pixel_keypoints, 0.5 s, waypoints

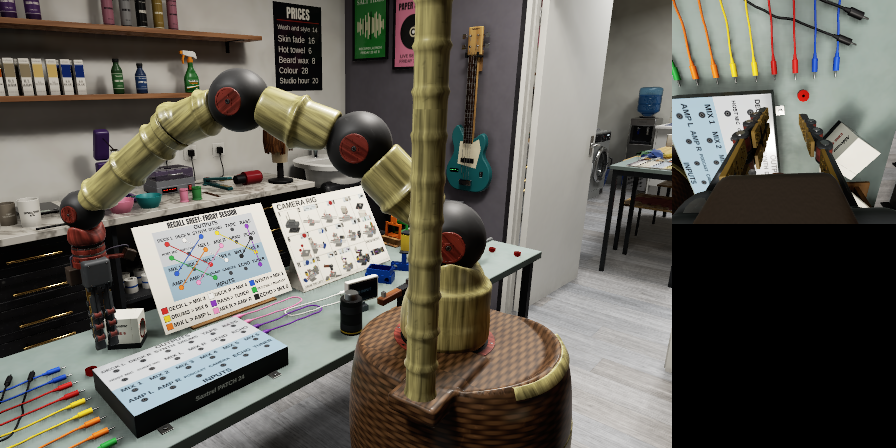R -512 239 1078, 1 96 27, -69 -19 70, 46. Base. Camera 629, -1 -96 -27

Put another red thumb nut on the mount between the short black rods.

R246616529258698529248682528 B500500500
